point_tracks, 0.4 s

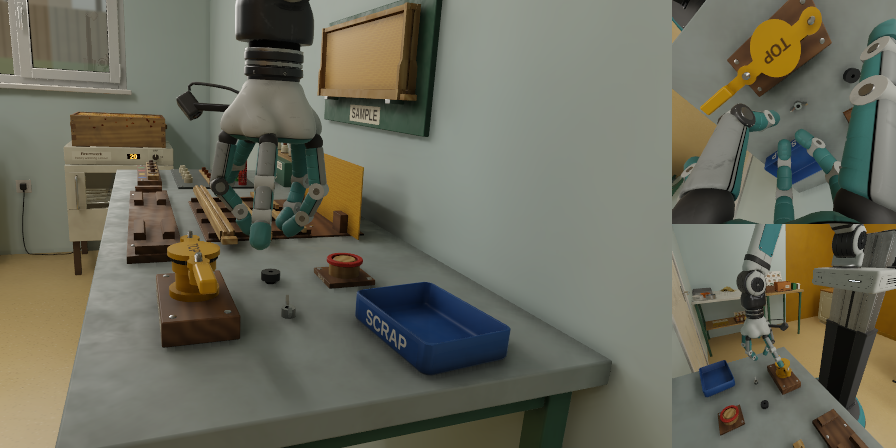R -72 -3 561, -6 97 24, 93 -3 36, 29, tips 0 -22 146, 113 -37 129, 13 18 146, -13 18 146, -112 -36 130. Base. Camera 257, 6 -97 -24
0: (271.9, 107.9, 0.532)
1: (247.0, 220.8, 0.552)
2: (290.5, 219.3, 0.570)
3: (0.000, -0.022, 0.146)
4: (0.113, -0.037, 0.129)
5: (0.013, 0.018, 0.146)
6: (-0.013, 0.018, 0.146)
7: (-0.112, -0.036, 0.130)
base: (0.000, 0.000, 0.000)

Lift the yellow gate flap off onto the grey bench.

0: (210.9, 106.5, 0.475)
1: (184.9, 232.4, 0.495)
2: (235.2, 230.7, 0.512)
4: (0.113, -0.036, 0.130)
5: (0.014, 0.018, 0.147)
7: (-0.113, -0.036, 0.129)
